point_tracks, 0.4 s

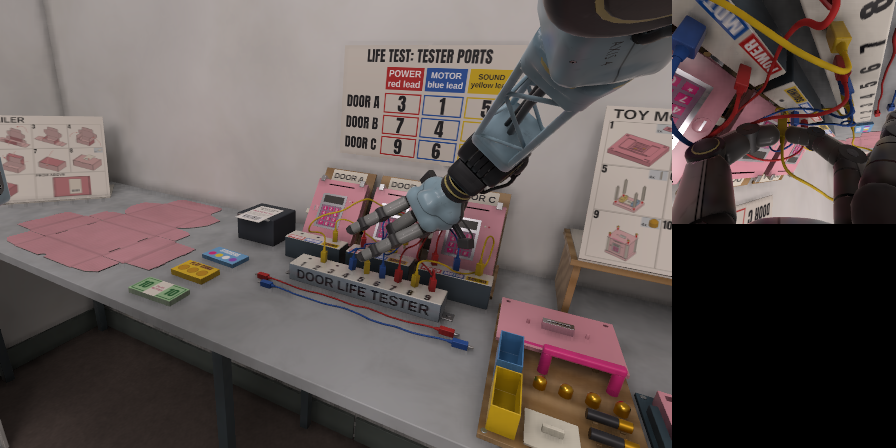R 148 28 816, -37 51 78, -86 12 -49, 5, tips 0 -17 157, 30 127 155, 0 11 160, -30 126 156. Base. Camera 402, 5 -94 -34
0: (435.4, 206.0, 0.723)
1: (407.8, 235.4, 0.822)
2: (398.7, 236.9, 0.810)
3: (0.000, -0.017, 0.157)
4: (0.030, 0.127, 0.155)
5: (0.000, 0.011, 0.160)
6: (-0.030, 0.126, 0.156)
base: (0.000, 0.000, 0.000)

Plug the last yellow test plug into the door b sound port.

0: (434.4, 212.1, 0.727)
1: (406.4, 240.8, 0.825)
2: (399.2, 242.1, 0.815)
3: (0.000, -0.004, 0.149)
5: (0.000, -0.012, 0.144)
